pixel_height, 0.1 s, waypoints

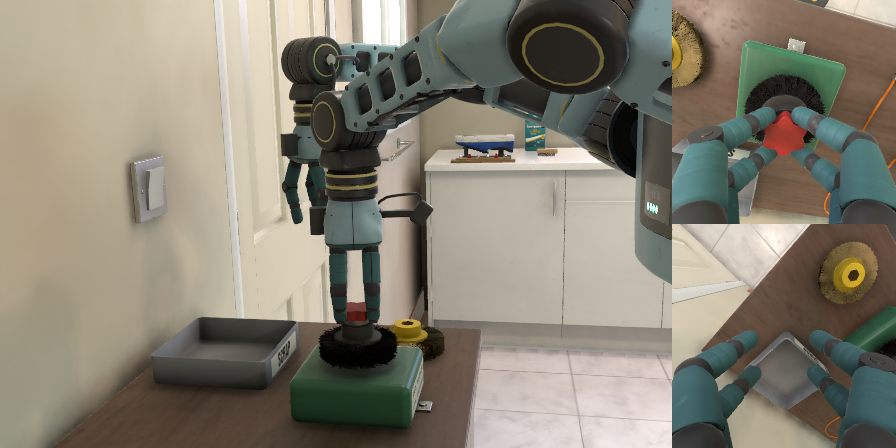R -34 205 1060, 0 100 0, 53 0 -85, 44, tips 19 -30 131, 19 30 131, -19 30 131, -19 -30 131. L 13 274 832, 0 100 0, -2 0 -100, 13, tips 19 14 129, 19 -15 129, -19 -13 129, -19 14 129. Base. Camera 394, -1 20 98, 100 4 0

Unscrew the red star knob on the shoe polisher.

R318215190500502500501t500500500i500501501m500501501r500499501 L355306123500509500488t500499500i500502499m500502499r500498499 B500500500
